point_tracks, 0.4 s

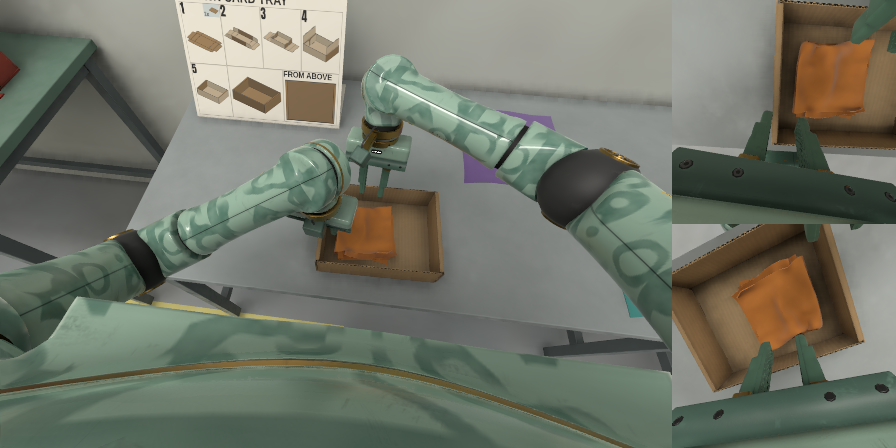R 74 -74 598, -2 65 76, -96 -22 15, 28. L -22 4 557, 3 31 95, 96 24 -11, 28. Base. Head 7 63. Camera 1400, 0 -45 -89
0: (379.1, 136.4, 0.507)
1: (382.4, 189.4, 0.594)
2: (359.6, 184.9, 0.602)
10: (318.6, 201.4, 0.443)
11: (335.8, 227.9, 0.554)
12: (311.8, 221.8, 0.560)
base: (0.000, 0.000, 0.000)
head: (0.120, 1.099)

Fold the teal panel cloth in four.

0: (405.3, 139.9, 0.495)
1: (404.0, 194.4, 0.581)
2: (381.3, 184.3, 0.598)
10: (302.8, 190.9, 0.444)
11: (321.7, 225.3, 0.551)
12: (299.8, 211.9, 0.562)
